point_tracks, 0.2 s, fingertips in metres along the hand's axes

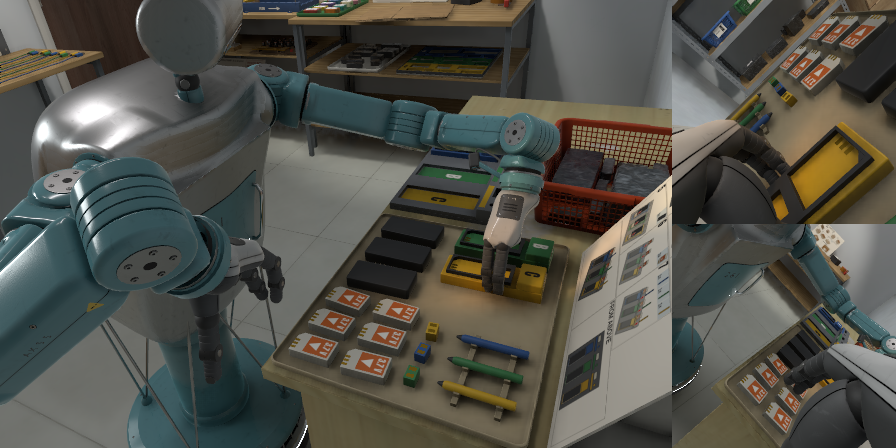R -98 107 531, 9 84 53, 33 -53 78, 96, tips 15 -12 123, 21 106 124, 4 106 125. L 263 80 837, 9 84 54, 44 -52 73, 52, tips 15 -13 124, 21 -80 125, 4 -81 125. Base. Camera 1317, -9 -84 -54
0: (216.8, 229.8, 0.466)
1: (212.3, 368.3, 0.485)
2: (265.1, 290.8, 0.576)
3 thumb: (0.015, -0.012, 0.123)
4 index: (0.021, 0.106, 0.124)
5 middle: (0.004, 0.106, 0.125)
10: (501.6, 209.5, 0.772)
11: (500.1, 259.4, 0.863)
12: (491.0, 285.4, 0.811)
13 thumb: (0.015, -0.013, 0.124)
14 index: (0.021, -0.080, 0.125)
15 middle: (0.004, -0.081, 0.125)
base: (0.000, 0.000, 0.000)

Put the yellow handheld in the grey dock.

10: (502.0, 205.5, 0.769)
11: (499.5, 258.6, 0.854)
12: (492.3, 279.1, 0.812)
13 thumb: (0.017, -0.044, 0.117)
14 index: (0.021, -0.057, 0.121)
15 middle: (0.004, -0.069, 0.123)
